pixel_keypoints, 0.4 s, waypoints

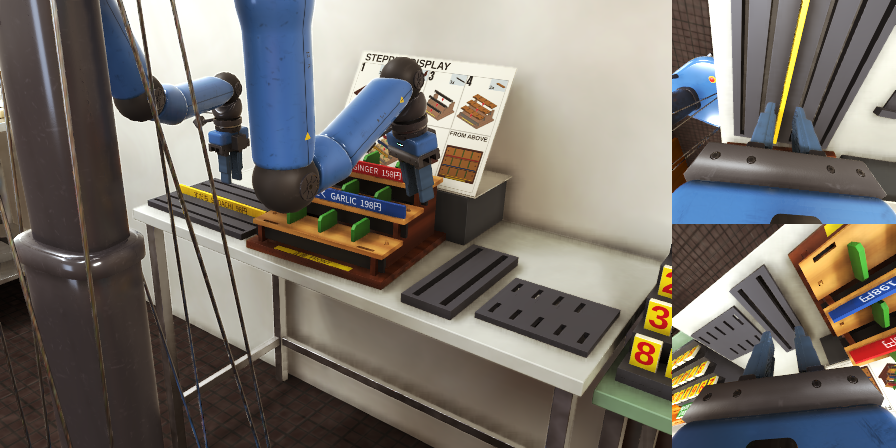R 159 -63 1243, 20 85 49, -51 -33 79, 31. L -264 -120 1650, 0 92 39, 61 -31 73, 26. Base. Camera 636, 0 -92 -39

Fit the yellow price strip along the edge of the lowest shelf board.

R573364500 L374374536384437535371443536 B500500500
